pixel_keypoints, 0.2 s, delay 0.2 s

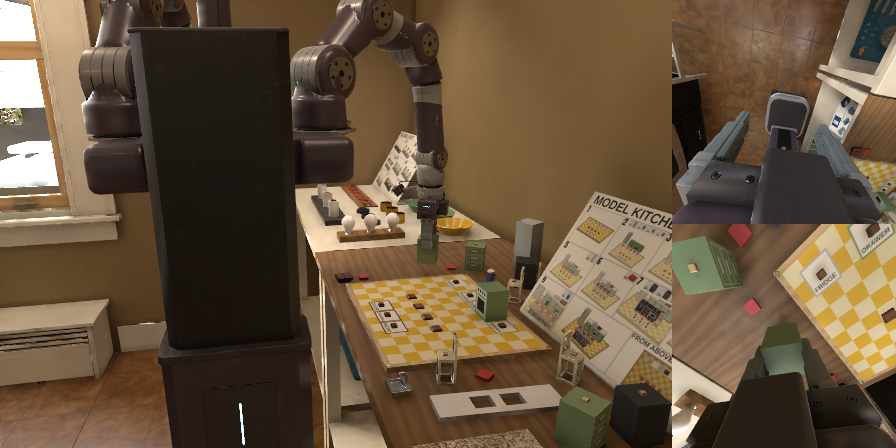R 245 47 1268, 2 96 29, -35 28 -90, 47. L -370 -132 1329, 2 96 28, 99 -6 15, 94. Base. Camera 493, -2 -96 -28

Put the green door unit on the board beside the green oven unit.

R603460455598524454607535458 L363362500388426500346429500 B500500500
